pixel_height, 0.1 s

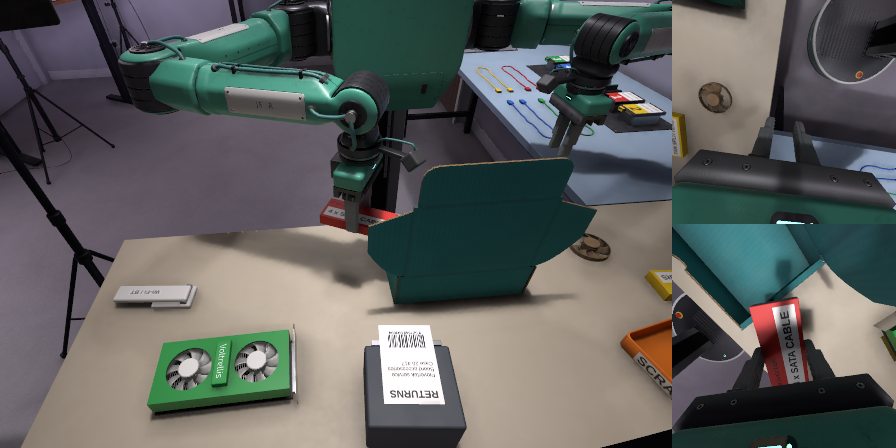R 29 431 505, 0 100 0, -39 0 -92, 54. L 460 408 686, 0 100 0, -8 0 100, 26. Base. Camera 556, -2 67 74, 100 3 0

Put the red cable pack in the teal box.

R386215122500477499494 L559145148500500500500 B500500500
